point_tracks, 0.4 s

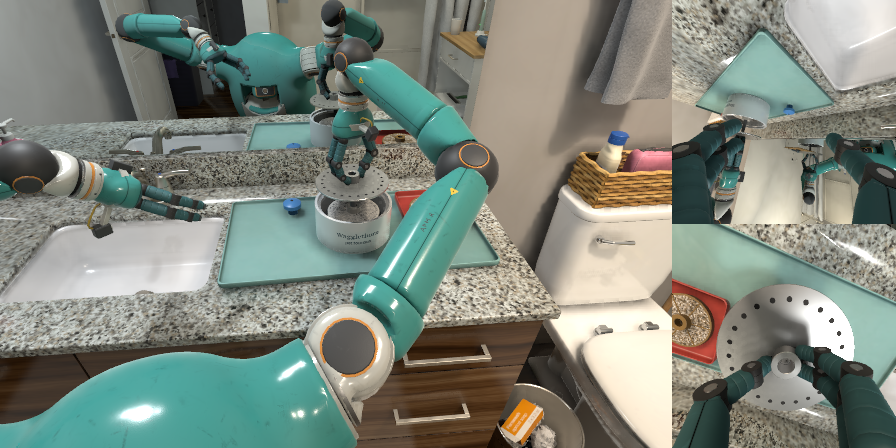R 37 -109 853, 2 82 58, -86 30 -40, 22, tips 0 -20 145, 12 20 146, -12 20 147. L -291 -39 725, 55 16 82, -77 -29 57, 92, tips 0 55 146, 12 -54 147, -12 -54 147. Base. Camera 581, -1 -81 -59
0: (352.3, 118.9, 0.784)
1: (360.2, 170.2, 0.862)
2: (343.6, 175.1, 0.845)
3: (0.000, -0.020, 0.145)
4: (0.012, 0.020, 0.146)
5: (-0.012, 0.020, 0.147)
10: (110.9, 186.3, 0.627)
11: (161.1, 194.0, 0.757)
12: (194.3, 209.8, 0.693)
13: (0.000, 0.055, 0.146)
14: (0.012, -0.054, 0.147)
15: (-0.012, -0.054, 0.147)
base: (0.000, 0.000, 0.000)

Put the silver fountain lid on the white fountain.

0: (353.7, 118.5, 0.787)
1: (358.5, 170.2, 0.862)
2: (347.9, 173.5, 0.851)
3: (0.000, -0.004, 0.139)
4: (0.012, 0.009, 0.143)
5: (-0.012, 0.007, 0.142)
10: (110.6, 186.3, 0.626)
11: (161.0, 194.1, 0.757)
12: (194.1, 209.8, 0.693)
14: (0.012, -0.053, 0.147)
